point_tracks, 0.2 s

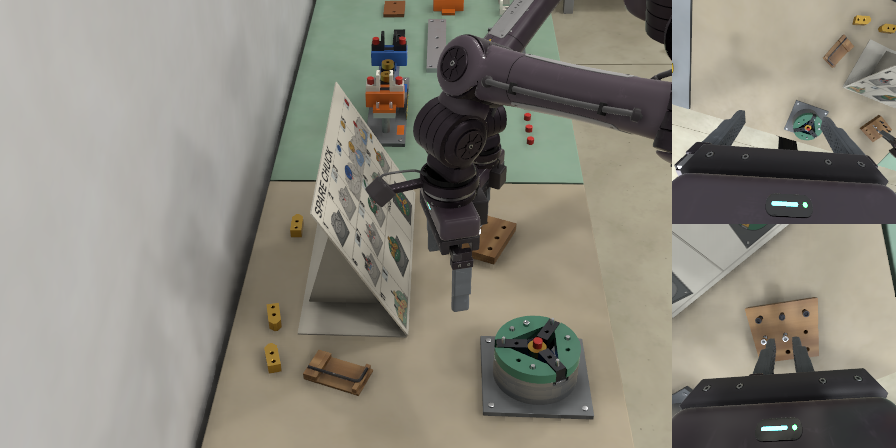R 270 -21 1806, 5 79 61, 53 -54 65, 23. L 142 59 1216, 6 79 61, -16 -59 79, 110. Base. Camera 1161, -5 -79 -61
0: (480.1, 159.2, 1.733)
1: (472.7, 218.2, 1.792)
2: (482.7, 206.0, 1.820)
10: (448.1, 193.1, 1.143)
11: (434.0, 238.7, 1.267)
12: (460.3, 303.2, 1.164)
base: (0.000, 0.000, 0.000)

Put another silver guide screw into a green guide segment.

0: (480.4, 162.1, 1.736)
1: (473.1, 220.8, 1.795)
2: (483.0, 208.6, 1.823)
10: (448.0, 193.3, 1.143)
11: (433.9, 238.8, 1.267)
12: (460.1, 303.3, 1.164)
